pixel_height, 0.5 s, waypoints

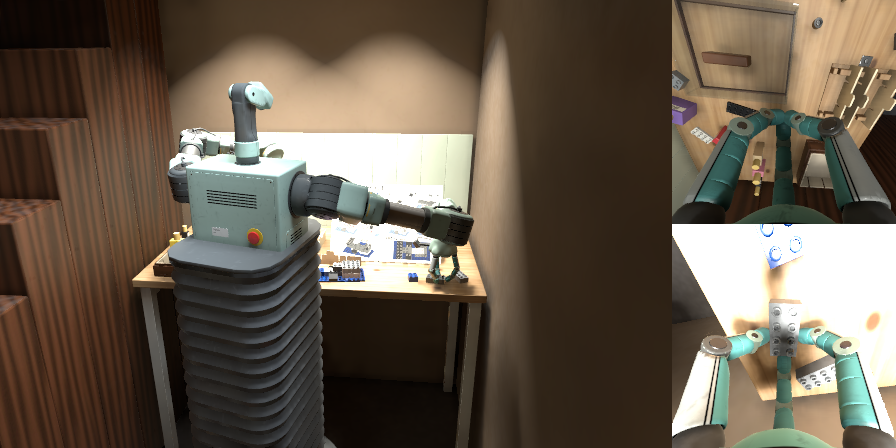R 354 786 1608, 0 100 0, 74 0 67, 31, tips 0 -25 146, 21 13 147, -18 10 146. L -245 641 1893, 0 100 1, 49 0 -87, 0, tips 0 8 146, 7 -3 147, -5 -4 147. Base. Camera 810, 0 34 94, 100 1 0

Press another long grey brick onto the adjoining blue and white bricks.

R441270046500500500485t500503499i497495499m501499500 Lt500496498i496503497m504503498 B500500500
